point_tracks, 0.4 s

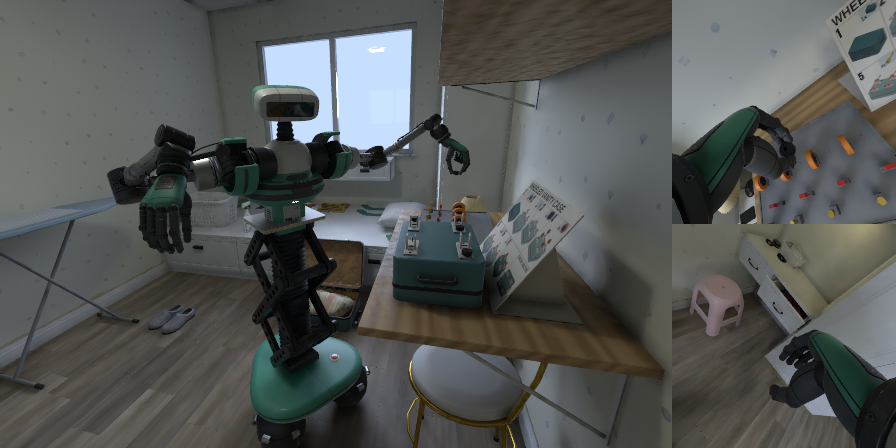R -314 36 655, 5 95 30, 7 30 -95, 42, tips 15 18 125, 21 75 125, 4 76 125, -12 76 122, -28 78 109. L 494 -217 1318, 4 95 30, -96 -5 27, 18, tips 15 -28 124, 23 -60 126, 7 -62 126, -10 -43 56, -22 -42 51. Base. Camera 1336, -4 -95 -30
0: (168.6, 182.2, 0.619)
1: (186.4, 235.5, 0.685)
2: (174.7, 246.2, 0.626)
3: (0.015, 0.018, 0.125)
4: (0.021, 0.075, 0.125)
5: (0.004, 0.076, 0.125)
6: (-0.012, 0.076, 0.122)
7: (-0.028, 0.078, 0.109)
10: (458.1, 139.8, 1.282)
11: (450.9, 170.0, 1.323)
12: (460.7, 170.1, 1.313)
13: (0.015, -0.028, 0.124)
14: (0.023, -0.060, 0.126)
15: (0.007, -0.062, 0.126)
16: (-0.010, -0.043, 0.056)
17: (-0.022, -0.042, 0.051)
base: (0.000, 0.000, 0.000)

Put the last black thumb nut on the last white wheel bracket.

0: (168.6, 182.3, 0.619)
1: (186.5, 235.6, 0.685)
2: (174.8, 246.3, 0.625)
3: (0.015, 0.019, 0.124)
10: (452.0, 144.6, 1.204)
11: (446.6, 176.6, 1.241)
12: (452.7, 176.5, 1.238)
13: (0.016, -0.042, 0.120)
14: (0.022, -0.053, 0.123)
15: (0.006, -0.055, 0.123)
16: (-0.011, -0.043, 0.055)
17: (-0.021, -0.041, 0.052)
